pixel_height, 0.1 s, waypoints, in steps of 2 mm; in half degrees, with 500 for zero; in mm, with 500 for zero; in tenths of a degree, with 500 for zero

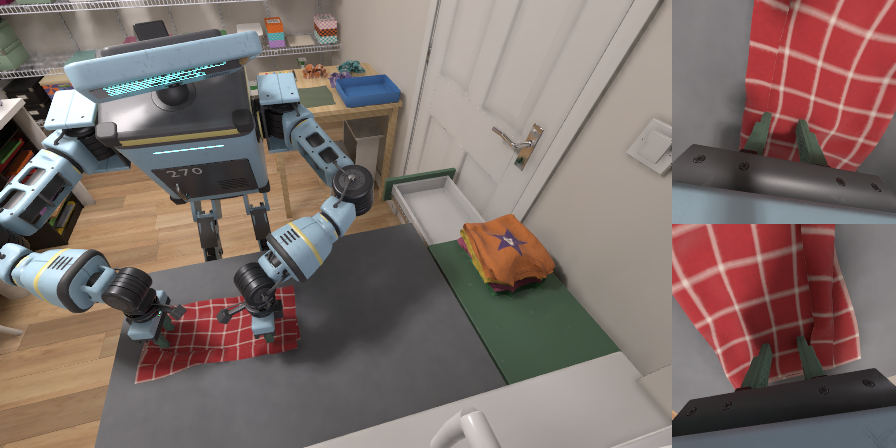R -433 777 340, 1 100 -4, 10 -4 -99, 36. L -171 777 353, 0 100 -4, -18 4 98, 36. Base. Camera 1553, 0 73 69, 100 0 0

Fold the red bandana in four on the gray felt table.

R166335387500500500506 L269329387499501499506 B500500500
